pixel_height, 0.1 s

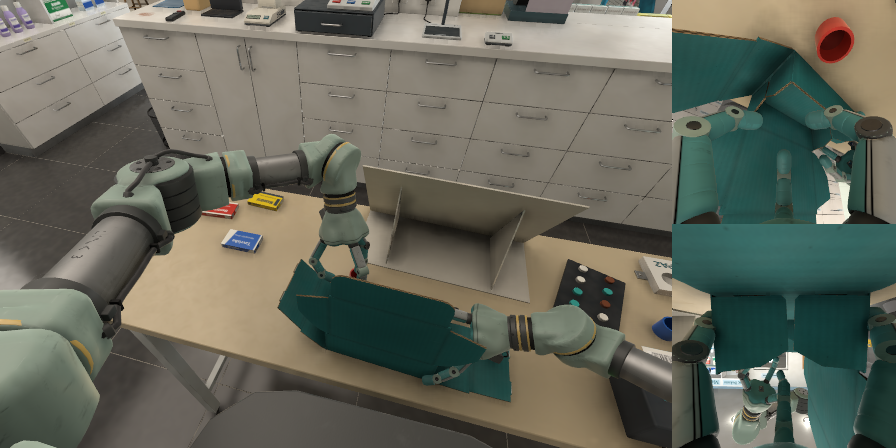R 172 603 303, -87 42 27, -45 -46 -76, 141, tips 0 -81 147, 80 47 140, -54 31 151. L 26 547 380, 12 90 -43, 59 29 76, 52, tips 0 34 136, 30 -17 135, -30 -17 135. Base. Camera 665, 0 72 70, 100 0 0

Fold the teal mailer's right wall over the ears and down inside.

R423327063500500500469t499517505i482483508m511494501 L346278119492480506500t500500500i500500500m500500500 B500500500
